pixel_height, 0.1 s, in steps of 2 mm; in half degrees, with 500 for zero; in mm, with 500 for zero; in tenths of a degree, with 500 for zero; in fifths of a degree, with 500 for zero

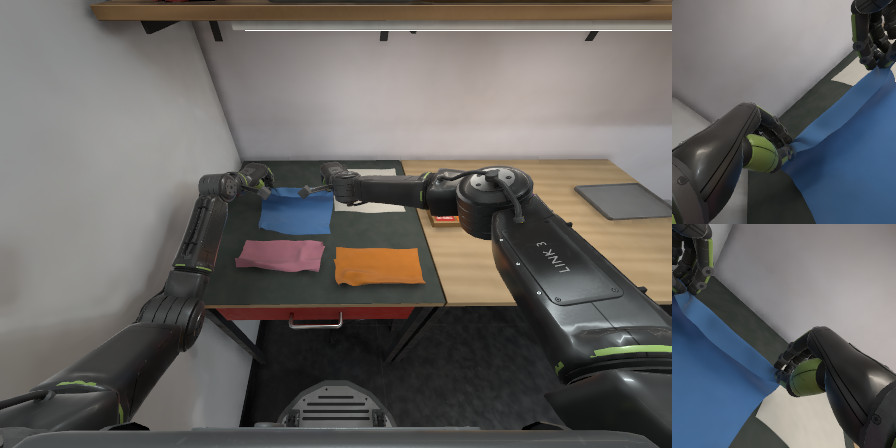R -28 498 595, -9 92 39, -23 -40 89, 0, tips 15 43 123, 22 55 125, 4 53 124, -12 49 122, -28 52 110. L -220 501 591, 10 92 38, -23 39 -89, 0, tips 16 -44 122, 21 -59 125, 4 -57 124, -13 -55 122, -28 -56 109. Base. Head 0 49. Camera 1414, 0 75 66, 100 0 0

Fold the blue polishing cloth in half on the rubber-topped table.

R326190456497500499500t501509497i499492497m500499499 L267191455497500501500t501494497i500506498m500501499r500500500l500500500 B500500500
